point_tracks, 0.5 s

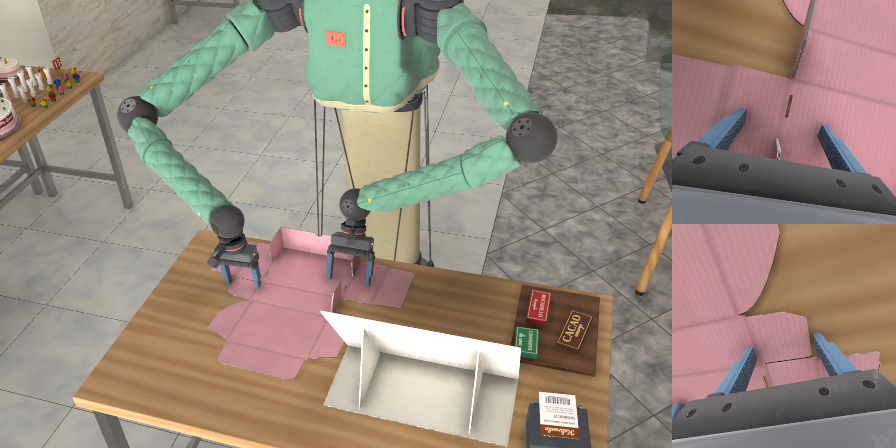R -258 159 2011, 12 80 59, -94 -10 33, 80. L 35 149 1993, -9 97 23, -94 -15 30, 100. Base. Camera 1346, -6 -79 -61
0: (233.5, 246.5, 1.940)
1: (258.4, 282.5, 1.994)
2: (226.4, 277.9, 2.027)
10: (351.7, 235.1, 1.966)
11: (327.4, 273.3, 2.011)
12: (368.6, 280.9, 1.975)
base: (0.000, 0.000, 0.000)

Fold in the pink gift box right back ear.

0: (236.6, 248.3, 1.941)
1: (261.7, 284.2, 1.994)
2: (229.7, 279.8, 2.027)
10: (352.3, 238.3, 1.975)
11: (327.9, 276.5, 2.018)
12: (369.1, 284.0, 1.983)
